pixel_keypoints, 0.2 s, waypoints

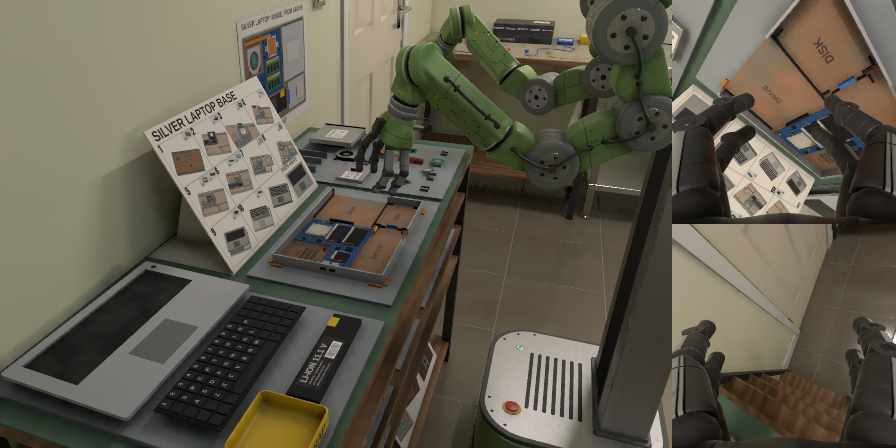R 273 -476 1793, -28 32 90, 94 29 19, 126, tips 18 -74 147, 18 74 147, -18 74 147, -18 -74 147. L 84 -100 1213, -30 79 53, 40 61 -68, 67, tips 18 46 147, 18 -36 147, -18 -38 147, -18 38 147. Base. Camera 1392, -1 -88 -47

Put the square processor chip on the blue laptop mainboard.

R602239500564261500606284500t500500500i500500500m500500500r500500500 L568342545553426550544400541t500491500i500512500m500512500r500488500 B500500500
